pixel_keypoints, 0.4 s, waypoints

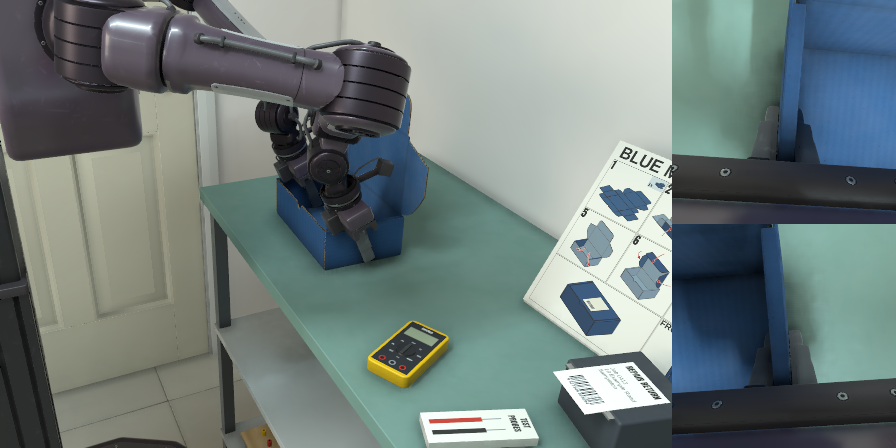R 53 51 1201, 32 76 57, 42 43 -80, 9. L -46 -52 1388, 32 75 58, 42 44 -80, 9. Base. Camera 1470, 4 -89 -46

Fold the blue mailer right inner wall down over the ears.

R508463500520526513538552487 L457392500483468493474452508 B500500500
